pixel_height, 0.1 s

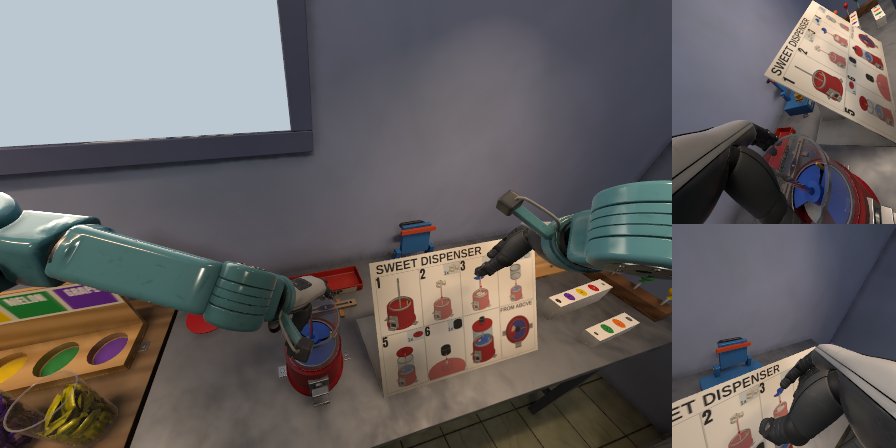R 271 288 293, -29 91 29, 72 0 70, 29, tips 16 17 124, 15 78 126, 7 44 74. L -48 420 263, 1 100 1, -47 2 -88, 96, tips 16 20 119, 21 -113 121, 4 -107 125. Base. Camera 600, 0 58 82, 100 0 0

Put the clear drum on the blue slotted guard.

R488260313500500500501t500500500m500500500 L311320179500500500500t500502499i500501500m500498499
